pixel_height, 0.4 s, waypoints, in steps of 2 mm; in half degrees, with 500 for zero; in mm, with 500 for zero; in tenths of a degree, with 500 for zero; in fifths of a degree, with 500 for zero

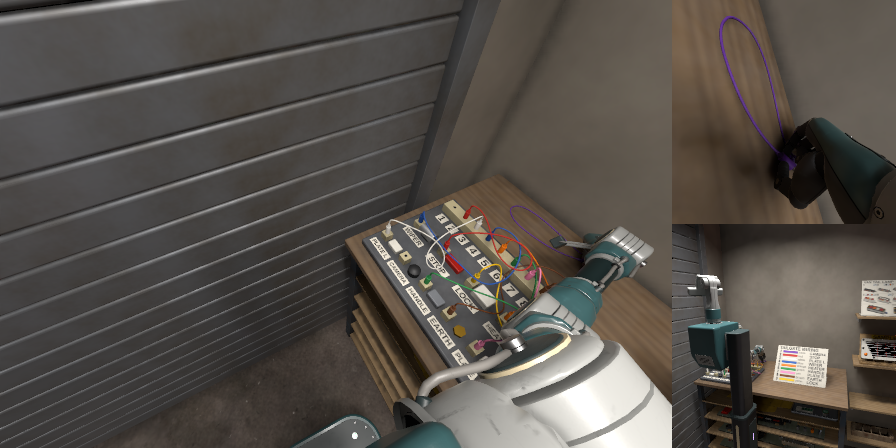R 683 693 399, 30 94 -14, 45 -1 89, 0, tips 17 35 106, 19 57 107, 7 44 63, -10 41 57, -22 42 51. Base. Head -25 52. Camera 1542, 0 79 61, 100 0 0

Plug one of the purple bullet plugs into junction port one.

R593267437500481498499t502508496i502491496m500501498r499501499l500500500 B500500500 E500500
